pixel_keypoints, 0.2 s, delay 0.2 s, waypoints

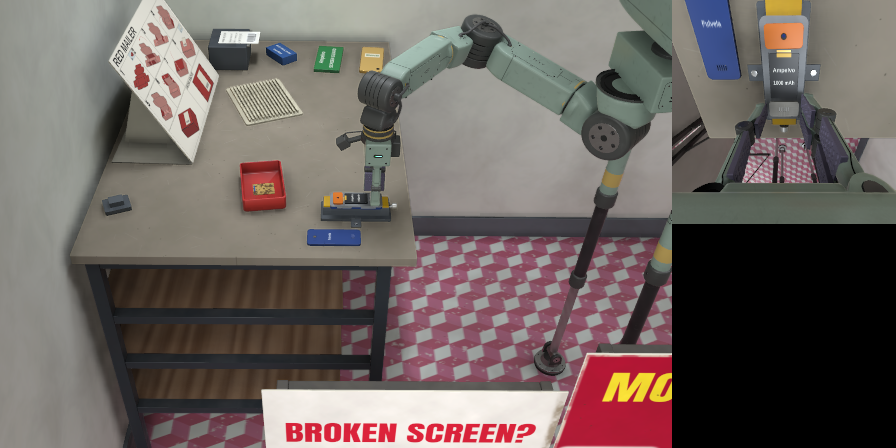R 84 -72 1598, -1 77 64, 0 -64 77, 43. Base. Camera 1034, 1 -76 -64

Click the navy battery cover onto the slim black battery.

R525387477523472474522439481 B500500500
